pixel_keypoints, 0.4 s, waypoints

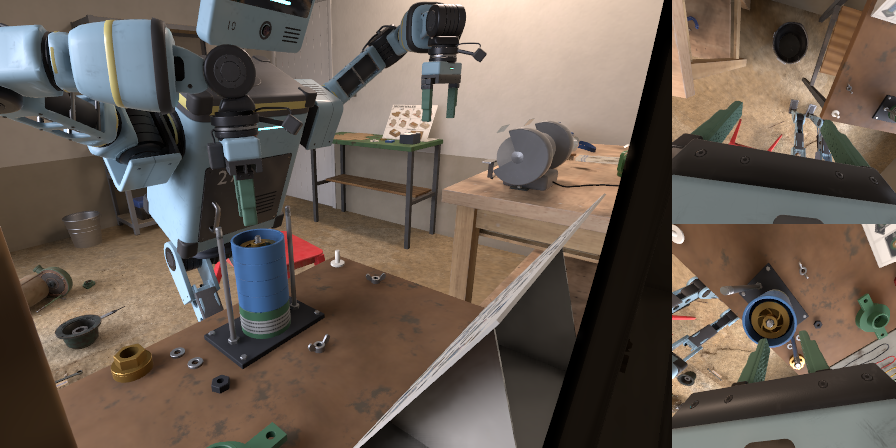R -142 -18 604, 5 94 33, 36 29 -89, 42. L 258 -272 942, 2 94 34, -68 27 -68, 110. Base. Camera 422, -2 -94 -34

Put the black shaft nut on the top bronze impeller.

R369360355379484369387501360 L605259500 B500500500
